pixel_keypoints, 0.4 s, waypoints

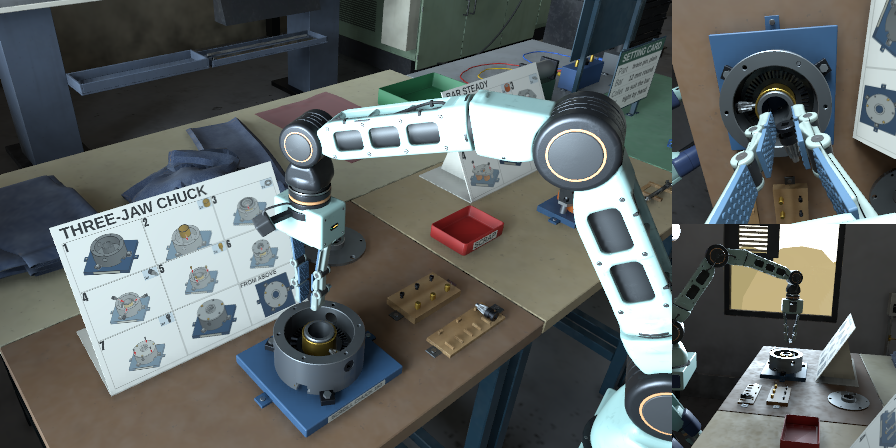R -43 115 972, -2 84 54, -78 -35 52, 21. Camera 805, 3 -83 -55

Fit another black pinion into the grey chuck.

R409541490417637490410622491
